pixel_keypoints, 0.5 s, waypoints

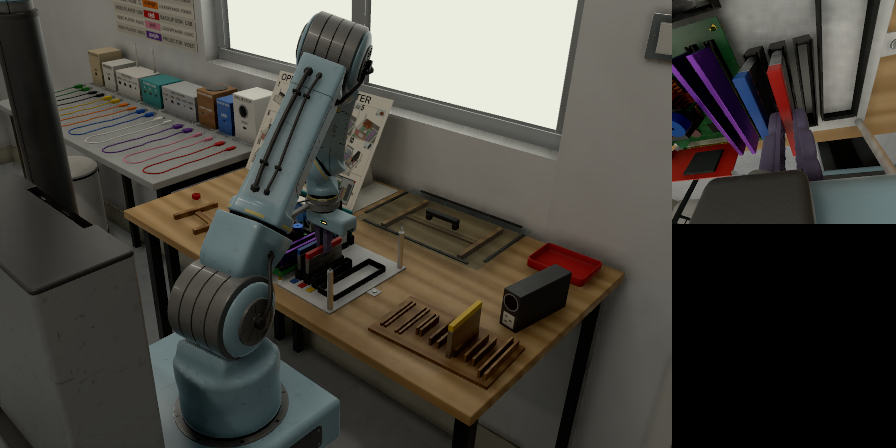R -28 43 1357, -1 88 47, 72 33 -61, 8. Base. Camera 742, 0 -89 -46

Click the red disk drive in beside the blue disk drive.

R486463506482537504489542508 B500500500
